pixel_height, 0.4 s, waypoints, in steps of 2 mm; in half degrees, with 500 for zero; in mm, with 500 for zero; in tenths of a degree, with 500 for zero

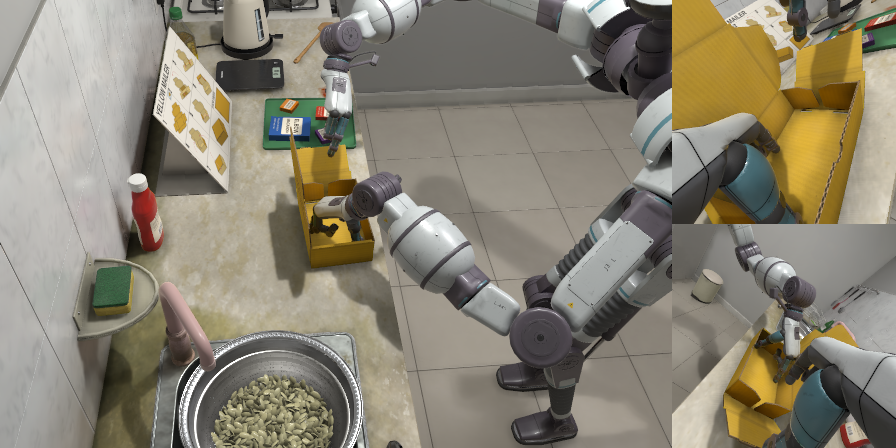R 3 1056 1355, -21 97 -14, 4 -13 -99, 56, tips 21 6 153, 21 110 155, 8 54 93. L 15 1194 1137, 1 100 1, 87 0 -50, 80, tips 23 9 153, 21 -127 153, 9 -54 93. Base. Camera 2112, 1 71 70, 100 -1 0

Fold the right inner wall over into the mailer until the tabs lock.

R315121521488491518501t500500500i500500500m500500500 L334241453500501501501t497500500i502502501m499500501 B500500500
